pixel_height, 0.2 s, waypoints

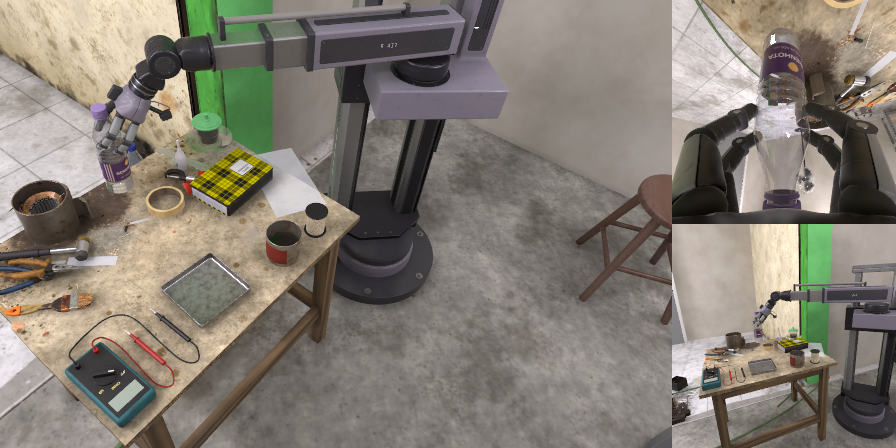R -462 776 937, -58 79 -21, 34 0 -94, 51, tips 18 -36 146, 18 31 146, -18 31 146, -18 -35 146. Camera 942, 7 73 68, 100 -9 0

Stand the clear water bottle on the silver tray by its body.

R103125204500500501485t500507499i500486497m500485497r500518496
